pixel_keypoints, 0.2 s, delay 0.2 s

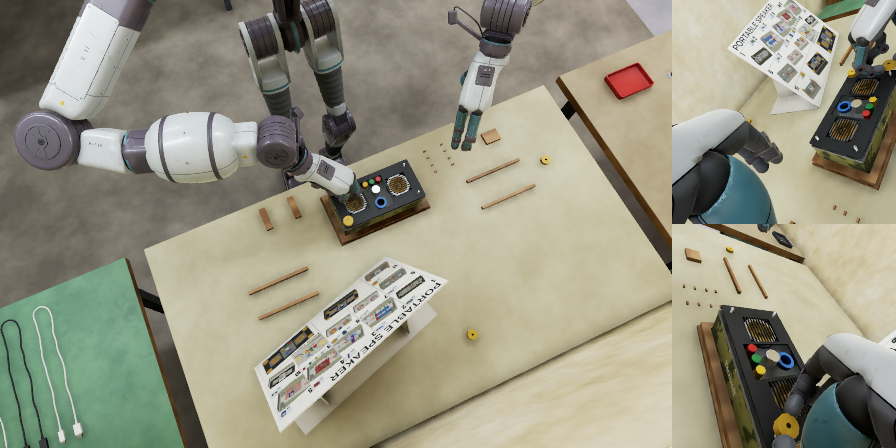R -3 -78 1177, 1 31 95, 93 34 -12, 9, tips 25 36 133, 26 77 135, 9 55 81. L 299 -252 1122, 2 31 95, 19 -93 30, 119, tips 21 14 152, 29 -129 154, 6 -130 155. Base. Camera 1185, -1 -31 -95

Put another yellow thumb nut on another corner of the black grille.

R497422502494450501502454502t500503499i500497499m500500500 L638295500t500500500i500500500m500500500
